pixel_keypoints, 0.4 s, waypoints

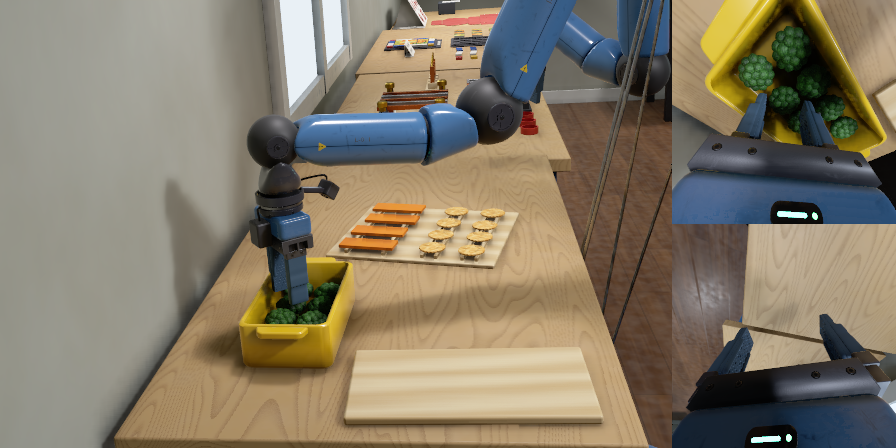R 396 -277 1912, 0 91 43, -94 14 -30, 94. L -69 95 1276, 8 94 33, 47 26 -84, 48. Base. Camera 568, -7 -94 -33

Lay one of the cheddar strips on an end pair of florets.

R681233500 L445427491462553491443533492 B500500500
